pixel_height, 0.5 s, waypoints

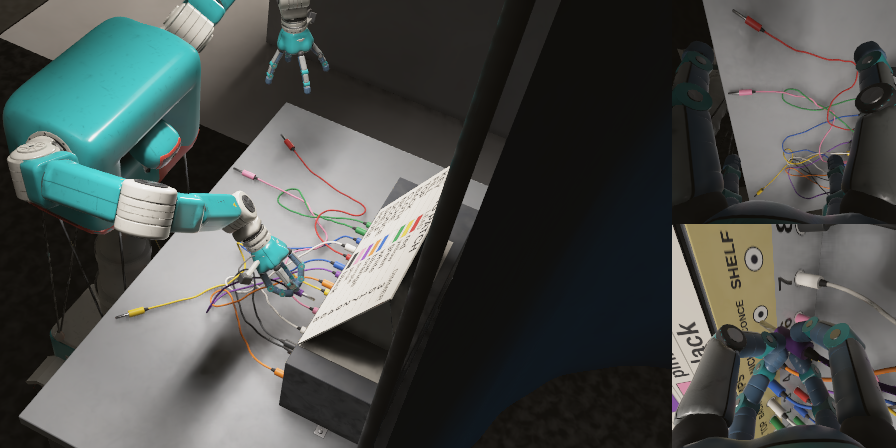R 91 1369 1028, 66 69 -32, -12 51 85, 10, tips 0 -7 118, 16 0 123, 0 16 122, -5 0 116. L 64 1216 1559, 15 99 -7, 93 -11 35, 126, tips 0 73 123, 73 0 123, 0 -73 123, -73 0 123. Base. Camera 1513, 10 74 66, 99 -13 0

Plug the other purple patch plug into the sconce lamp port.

R298291126500499500490t500505497i477500486m500478487r508500495 L296072297t500500500i500500500m500500500r500500500 B500500500
